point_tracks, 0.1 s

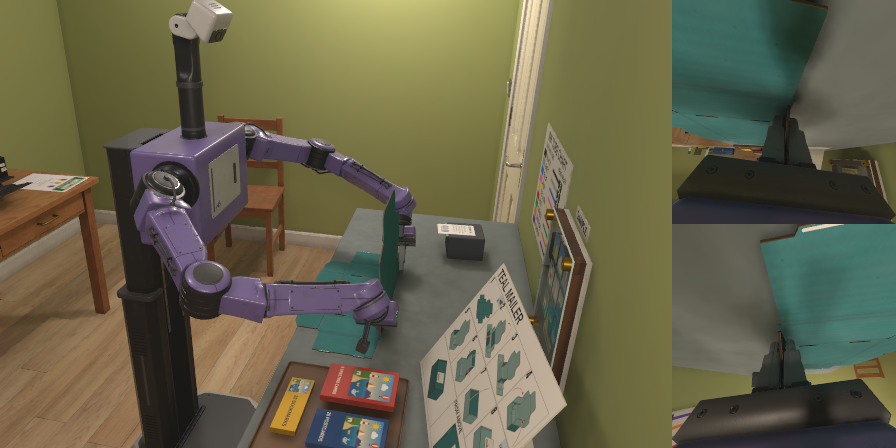R 114 243 1370, 22 41 89, -97 -3 25, 9. L 181 127 1643, -8 93 -35, 98 1 -21, 8. Base. Camera 795, 2 -92 -40
0: (373.6, 309.2, 1.264)
1: (387.4, 323.0, 1.367)
2: (375.8, 322.2, 1.374)
10: (398.8, 227.8, 1.684)
11: (401.8, 266.5, 1.640)
12: (392.1, 266.3, 1.646)
base: (0.000, 0.000, 0.000)

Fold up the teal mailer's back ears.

0: (362.4, 303.1, 1.279)
1: (382.4, 323.1, 1.368)
2: (372.5, 318.2, 1.384)
10: (389.5, 227.0, 1.677)
11: (398.1, 266.1, 1.643)
12: (388.6, 266.2, 1.637)
